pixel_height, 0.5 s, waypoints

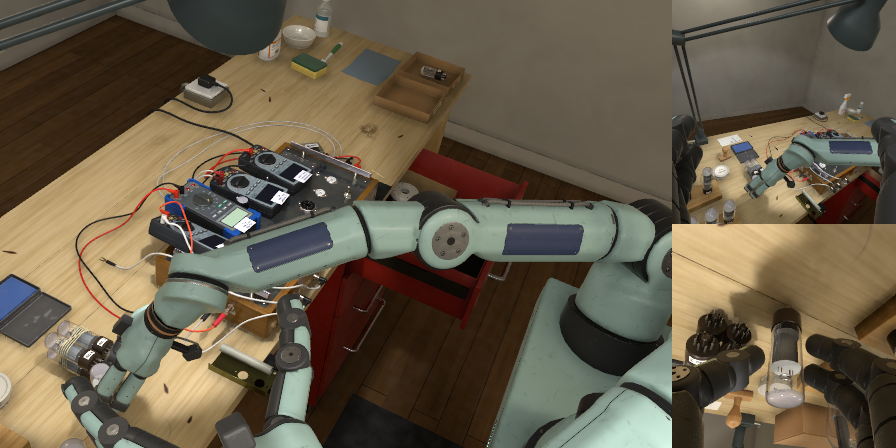R -234 938 661, -51 86 -1, 1 -1 -100, 35, tips 0 -29 176, 15 29 178, -15 29 178. L -53 471 360, -43 13 89, 86 -24 45, 152, tips 0 92 177, 15 -91 178, -15 -91 178. Camera 1017, 9 65 76, 99 -14 0

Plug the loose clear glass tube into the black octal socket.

R104381079501500500485t500505500i500491500m500491500 L193359546t500500500
